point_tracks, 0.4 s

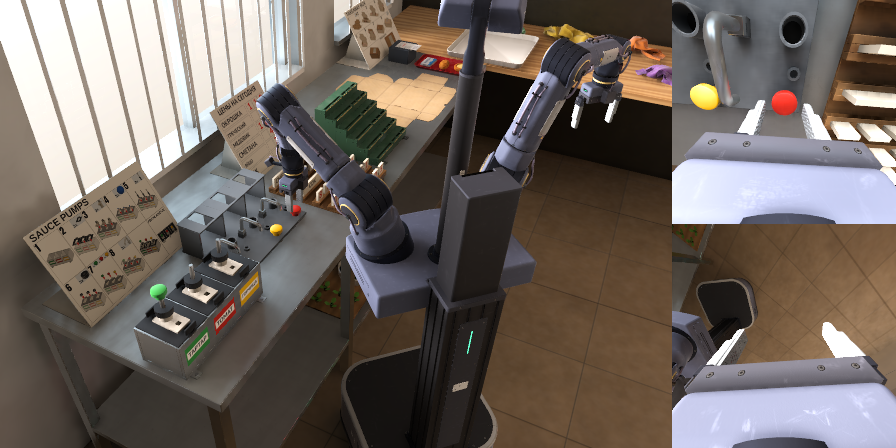R 772 -312 1783, 0 79 62, 95 -19 24, 110. L -138 -69 1993, -1 78 62, 46 -55 70, 53. Base. Camera 1232, 0 -79 -62
0: (602.2, 82.5, 1.710)
1: (572.6, 122.7, 1.768)
2: (609.2, 116.6, 1.799)
10: (292.6, 172.7, 1.918)
11: (299.4, 197.0, 2.018)
12: (288.4, 208.3, 1.967)
base: (0.000, 0.000, 0.000)

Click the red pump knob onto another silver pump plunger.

0: (602.1, 82.4, 1.710)
1: (572.5, 122.7, 1.768)
2: (609.1, 116.5, 1.799)
10: (293.0, 178.5, 1.932)
11: (299.7, 202.3, 2.032)
12: (288.8, 213.7, 1.981)
